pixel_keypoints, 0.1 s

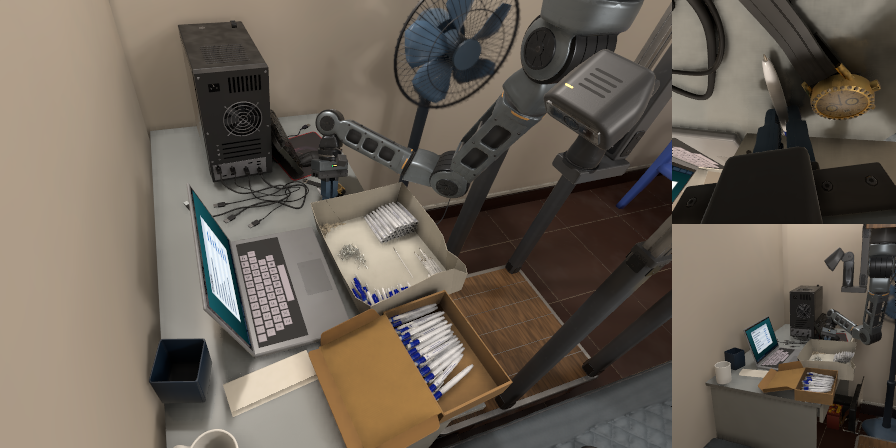R -20 -67 1182, -2 96 29, 84 -14 52, 11. Camera 823, 8 -69 -72

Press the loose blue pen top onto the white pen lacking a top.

R493405500490467501496466497
